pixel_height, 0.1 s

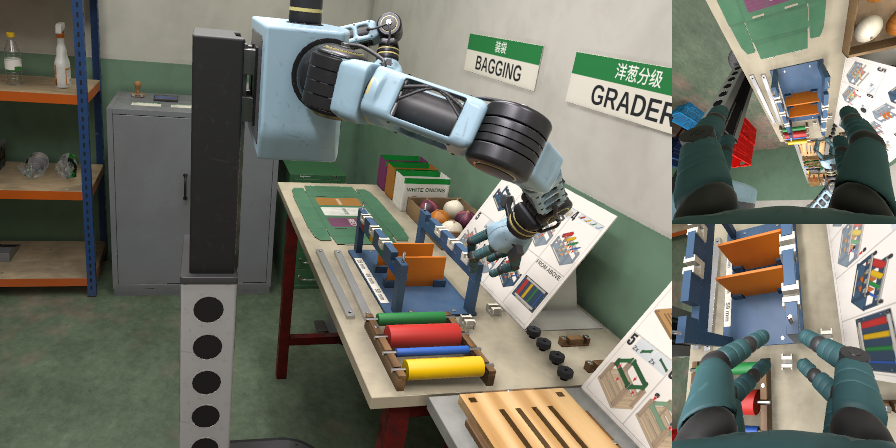R 353 478 1134, -25 81 53, 97 18 18, 29, tips 19 -23 131, 19 23 131, -19 23 131, -19 -23 131. L 149 259 1578, 0 92 -39, 100 0 -1, 112, tips 19 66 131, 19 -66 131, -19 -66 131, -19 66 131. Base. Camera 620, 3 35 94, 100 -10 0

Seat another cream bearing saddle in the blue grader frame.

R480275113500500501501t500500500i500500500m500500500r500500500 L382110360 B500500500
